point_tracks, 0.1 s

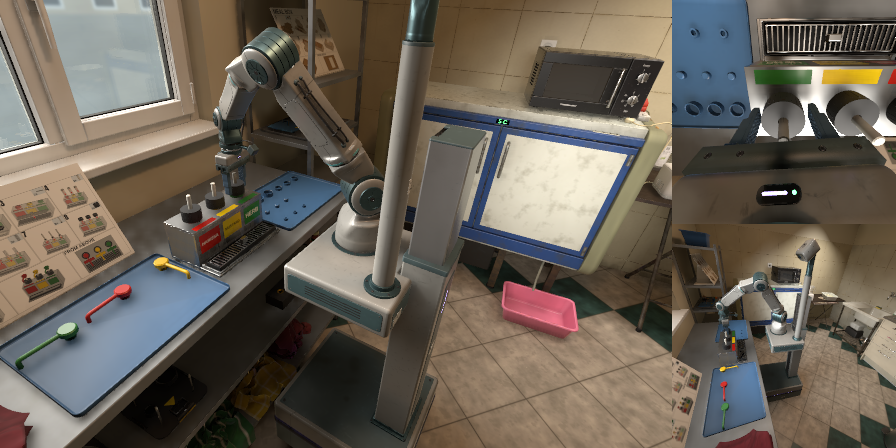R -330 -124 1167, -5 85 52, -38 47 -80, 66. Base. Camera 1483, 5 -85 -52
0: (230.9, 150.6, 1.105)
1: (242.5, 180.6, 1.202)
2: (226.6, 190.6, 1.133)
base: (0.000, 0.000, 0.000)

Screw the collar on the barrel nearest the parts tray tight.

0: (230.6, 150.5, 1.105)
1: (237.0, 179.9, 1.204)
2: (231.9, 191.2, 1.132)
